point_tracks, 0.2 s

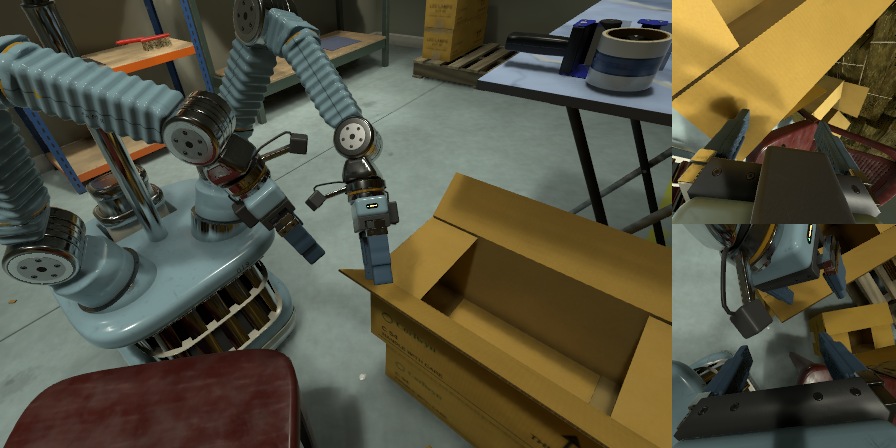R -54 22 579, 52 64 57, 39 42 -82, 94. L 68 82 592, 13 99 -7, 3 -7 -100, 94. Camera 983, -7 -77 -64
0: (253.1, 184.6, 0.510)
1: (291.2, 221.9, 0.626)
2: (313.6, 253.8, 0.532)
10: (366.2, 201.1, 0.600)
11: (382.1, 275.4, 0.535)
12: (371.7, 270.8, 0.649)

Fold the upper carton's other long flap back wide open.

0: (253.2, 184.6, 0.510)
1: (291.3, 222.0, 0.626)
2: (313.7, 253.8, 0.532)
10: (369.6, 187.8, 0.611)
11: (385.6, 260.0, 0.549)
12: (374.8, 256.6, 0.662)
